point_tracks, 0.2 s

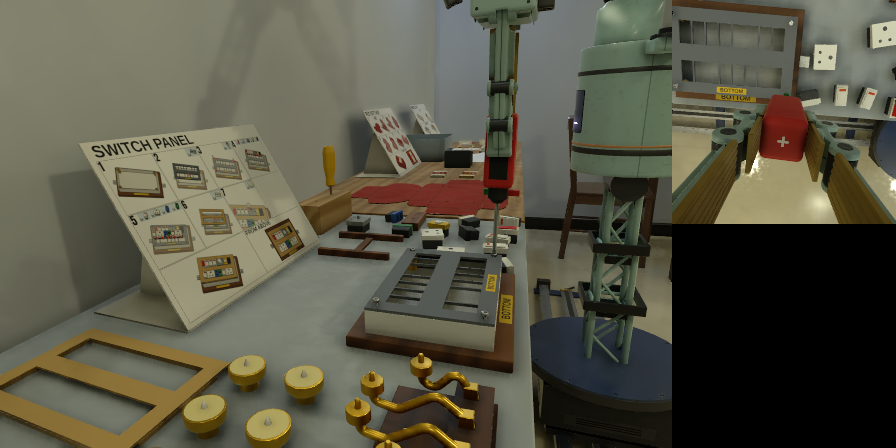R 246 -128 662, 6 96 26, 42 -26 87, 41. Base. Camera 304, -5 -96 -26
0: (503.5, 51.2, 0.631)
1: (498.3, 138.8, 0.636)
2: (502.2, 135.1, 0.689)
base: (0.000, 0.000, 0.000)

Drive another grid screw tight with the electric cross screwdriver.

0: (503.7, 54.5, 0.633)
1: (498.5, 141.5, 0.641)
2: (501.8, 138.3, 0.686)
